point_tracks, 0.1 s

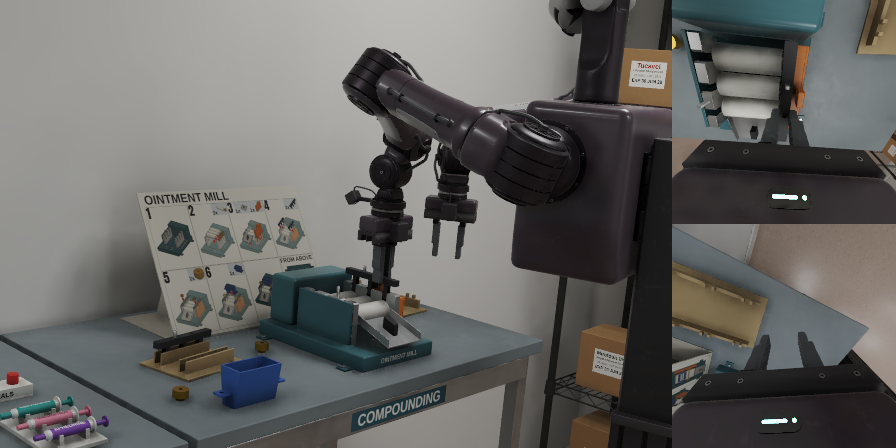R 245 62 2107, -8 98 17, 97 12 -23, 40. L 90 102 1872, -8 98 17, 69 -7 72, 13. Base. Camera 549, 8 -98 -17
0: (451.1, 197.4, 2.087)
1: (432.3, 249.1, 2.114)
2: (459.1, 252.5, 2.100)
10: (386.1, 215.0, 1.851)
11: (386.3, 274.0, 1.884)
12: (375.3, 275.8, 1.860)
base: (0.000, 0.000, 0.000)

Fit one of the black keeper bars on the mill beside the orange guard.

0: (451.2, 197.4, 2.087)
1: (432.4, 249.1, 2.114)
2: (459.1, 252.5, 2.100)
10: (385.8, 217.9, 1.852)
11: (385.3, 277.0, 1.883)
12: (375.9, 278.6, 1.863)
